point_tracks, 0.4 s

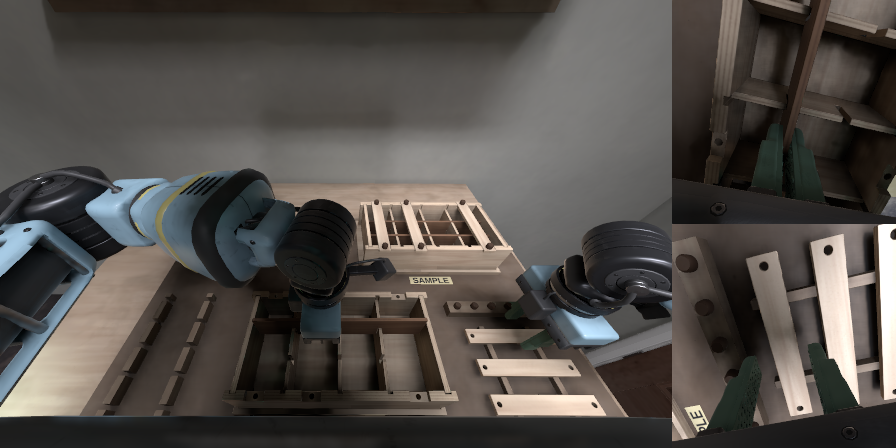R 336 189 405, 0 71 71, 0 71 -71, 42. L -18 167 380, 0 71 71, 0 71 -71, 5. Base. Head 0 45. Camera 1369, 0 -71 -71
0: (570.1, 295.9, 0.320)
1: (511.4, 310.9, 0.427)
2: (531.5, 346.5, 0.383)
10: (321.1, 285.6, 0.295)
11: (324.2, 329.2, 0.371)
12: (324.7, 314.3, 0.388)
base: (0.000, 0.000, 0.000)
head: (0.001, 0.784)

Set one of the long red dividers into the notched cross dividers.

0: (570.0, 296.0, 0.320)
1: (511.4, 310.9, 0.427)
2: (531.5, 346.5, 0.383)
10: (321.2, 286.4, 0.296)
11: (324.3, 328.2, 0.374)
12: (324.7, 316.2, 0.388)
head: (0.004, 0.782)
